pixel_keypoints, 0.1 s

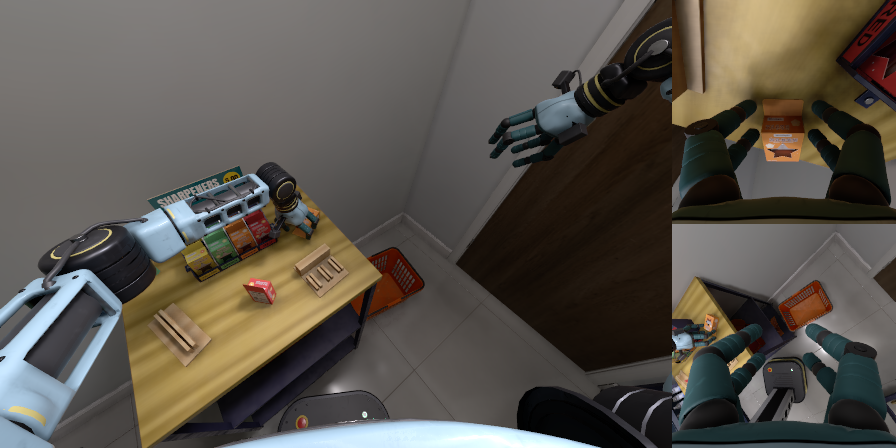R 365 -156 500, -29 29 91, 94 24 22, 44, tips 19 -30 131, 19 30 132, -19 30 131, -19 -30 131. L -108 9 707, 10 45 89, -91 -32 26, 57, tips 19 36 131, 19 -36 131, -19 -37 131, -19 36 131. Base. Camera 574, 0 -64 -77

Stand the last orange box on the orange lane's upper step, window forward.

R738328500657381498682397501t500499500i500501500m500500500r500499500 L452474504451497506476511503t500500500i500499500m500499500r500501500
